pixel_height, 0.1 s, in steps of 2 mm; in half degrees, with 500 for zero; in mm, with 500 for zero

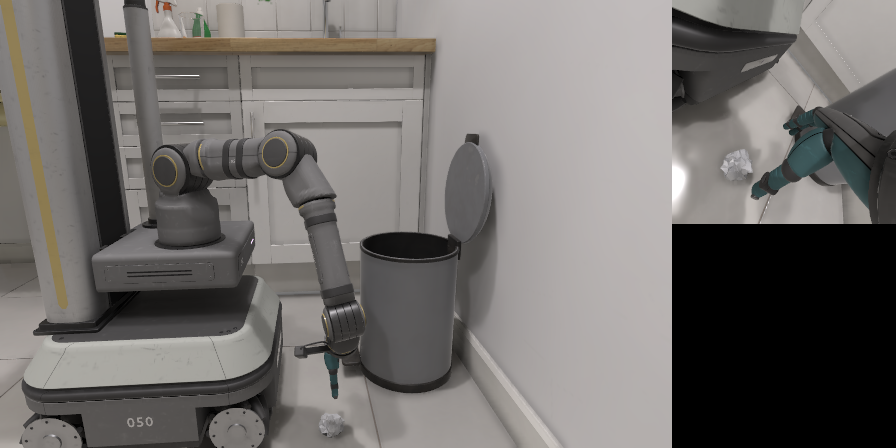R -10 509 727, 0 100 1, -7 -1 100, 81, tips 13 -8 104, 18 87 105, 3 87 105. Camera 638, 0 24 97, 100 1 0

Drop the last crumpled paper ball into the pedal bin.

R330393047499500500500t500500500i500500500m500501500
